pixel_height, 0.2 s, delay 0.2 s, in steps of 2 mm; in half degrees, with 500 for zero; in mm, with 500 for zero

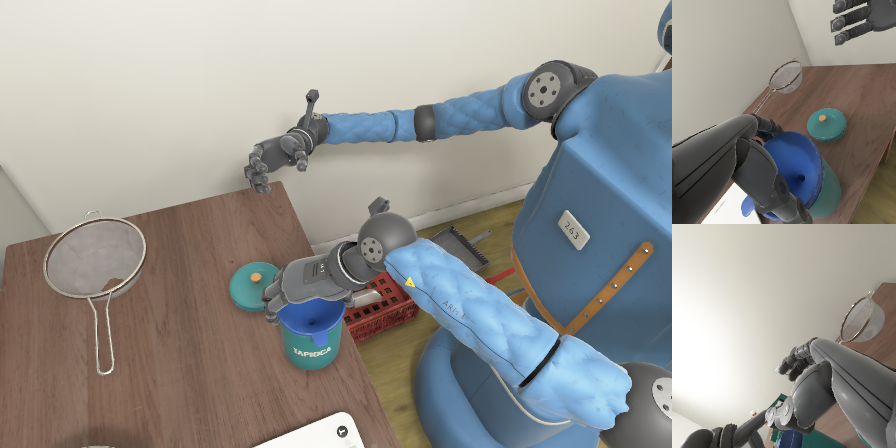R -76 496 556, 28 -26 -92, -96 0 -29, 50, tips 17 14 123, 27 80 124, 6 81 124, -16 80 121. L -18 587 347, 5 100 7, 100 -5 -3, 96, tips 17 14 121, 29 -108 122, 6 -104 125, -17 -102 121. Camera 1491, 3 76 66, 100 -4 0

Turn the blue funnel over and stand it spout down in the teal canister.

R281168498500500500499t500500500i500501500m500500500r500500500 L310299453t500501500i500497499m500498500r500497500
